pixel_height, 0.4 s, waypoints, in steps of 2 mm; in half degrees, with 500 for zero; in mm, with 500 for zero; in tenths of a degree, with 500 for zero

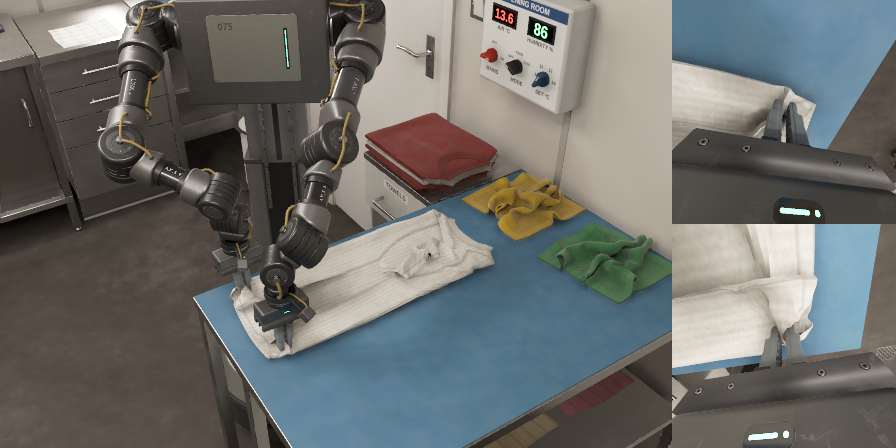R -269 1117 1325, 3 100 1, -86 3 -51, 7. L -160 1117 1132, -2 100 -4, -86 -4 -51, 7. Base. Camera 1959, -2 58 82, 100 4 0

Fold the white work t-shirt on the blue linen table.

R243279432504500492499 L286333431494500505501 B500500500
